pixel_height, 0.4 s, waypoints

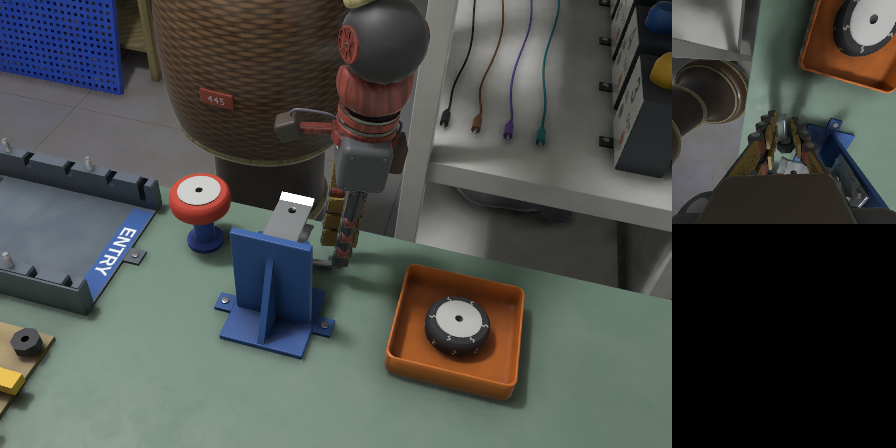R 30 601 568, -10 99 -1, 4 0 -100, 22. Camera 646, 3 71 71, 100 -4 0

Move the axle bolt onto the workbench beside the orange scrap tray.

R337252025499500500478
